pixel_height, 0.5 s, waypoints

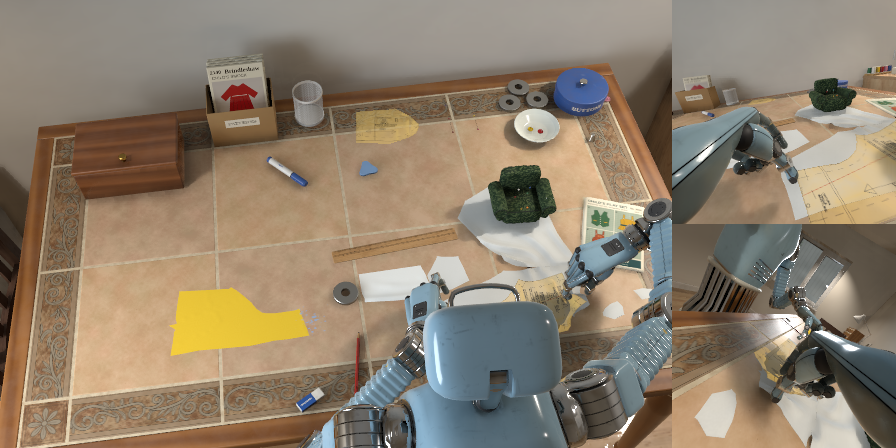R 501 1541 864, -12 98 -13, -93 -16 -33, 12, tips 17 64 127, 16 115 128, 7 69 82, -9 63 71, -21 61 62. L 197 1535 838, 52 84 15, 12 11 -99, 20, tips 17 -58 128, 16 -121 127, 7 -69 82, -9 -63 72, -20 -61 63. Camera 1575, -3 82 57, 100 4 0

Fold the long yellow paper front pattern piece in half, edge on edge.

R580297023500497500501t500499500i500500500m500500500r500500500l501500500 L453310015500500500499t499500500i500500500m500500499r500500500l500499499
